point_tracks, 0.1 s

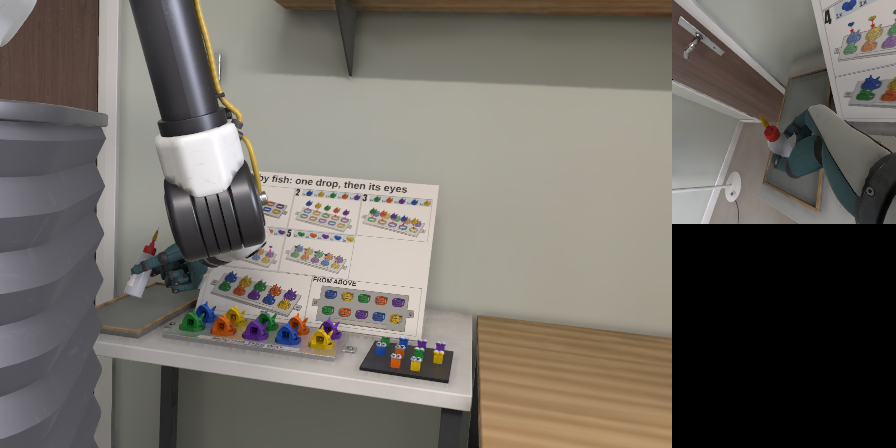R -335 82 1074, -95 30 -3, 4 23 97, 14, tips 15 27 124, 15 67 125, 7 45 62, -10 42 56, -22 42 51. Base. Camera 336, 6 -99 -13
0: (209.0, 249.3, 1.078)
1: (139.6, 268.2, 1.057)
2: (146.2, 271.3, 1.090)
3: (0.015, 0.027, 0.124)
4: (0.015, 0.067, 0.125)
5: (0.007, 0.045, 0.062)
6: (-0.010, 0.042, 0.056)
7: (-0.022, 0.042, 0.051)
base: (0.000, 0.000, 0.000)

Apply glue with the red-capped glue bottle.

0: (213.8, 255.2, 1.077)
1: (143.2, 264.4, 1.059)
2: (146.4, 268.8, 1.077)
3: (0.016, 0.037, 0.122)
4: (0.016, 0.058, 0.123)
7: (-0.021, 0.042, 0.051)
